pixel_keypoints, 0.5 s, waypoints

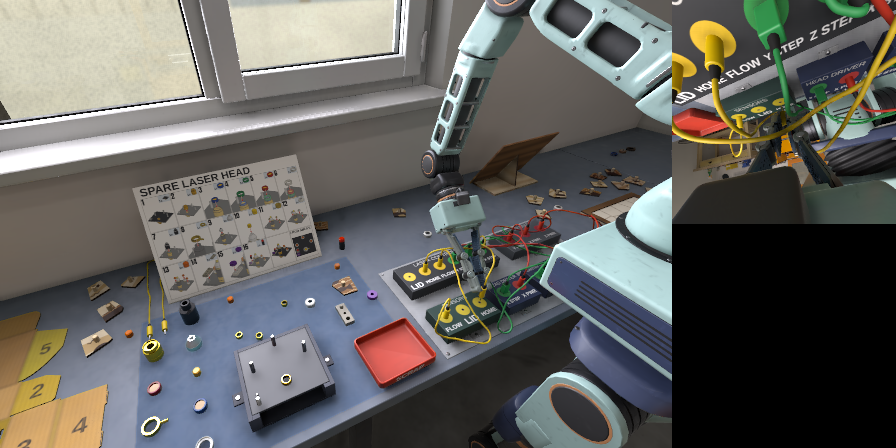R 304 123 703, 22 94 -25, 97 -18 17, 10. Base. Camera 587, -4 -82 -57

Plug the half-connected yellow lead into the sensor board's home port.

R622510507636591508644587506 B500500500
